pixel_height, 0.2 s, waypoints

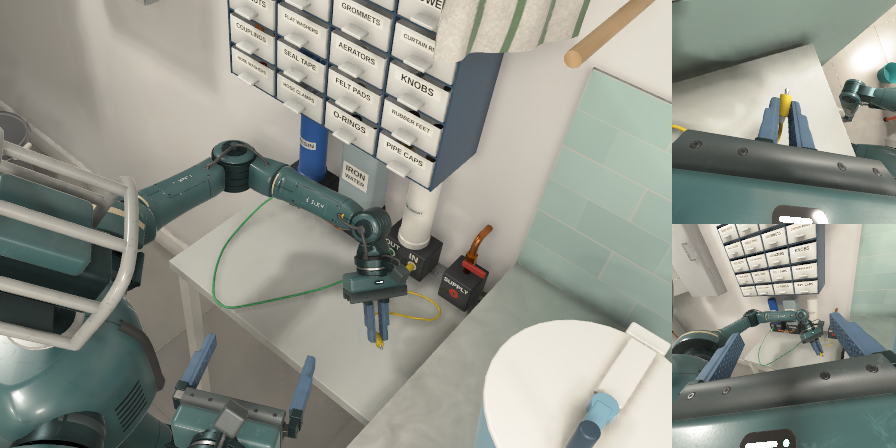R -42 695 445, 24 7 97, 97 -4 -24, 110. L 153 1078 752, 12 80 -59, -96 -6 -29, 13. Base. Camera 1149, 5 72 69, 100 -7 0

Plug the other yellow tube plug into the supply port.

R257357454 L381330072500480501488 B500500500
